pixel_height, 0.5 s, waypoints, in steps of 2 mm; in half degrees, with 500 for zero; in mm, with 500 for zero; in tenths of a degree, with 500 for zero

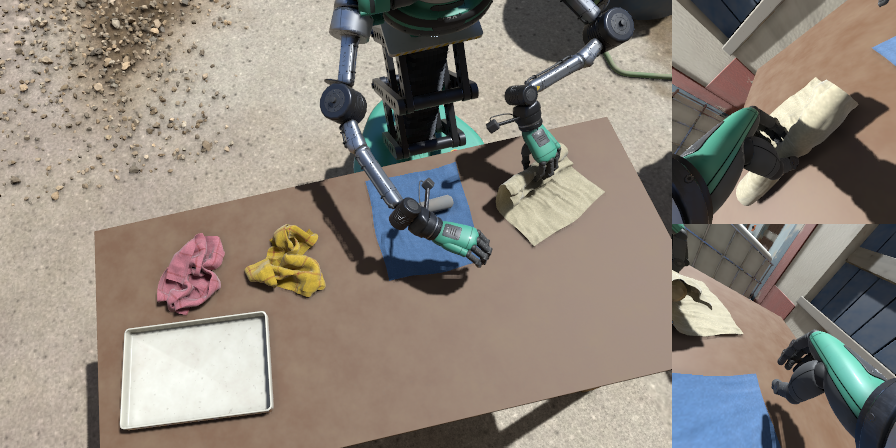R 256 1281 507, 44 88 -16, 83 -47 -30, 24, tips 15 27 124, 21 66 125, 4 66 125, -13 67 122, -27 69 109. L 438 1307 741, 8 99 -11, -52 14 84, 24, tips 18 -25 125, 21 -64 127, 4 -64 127, -13 -58 121, -27 -55 109. Base. Camera 2154, -6 91 42, 100 7 0

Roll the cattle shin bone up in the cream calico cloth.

R474250436500500500501t500499500i500501500m500501500l499499500 L526168418471499480485t500472491i500518494m500511496r501500500l500500500 B500500500
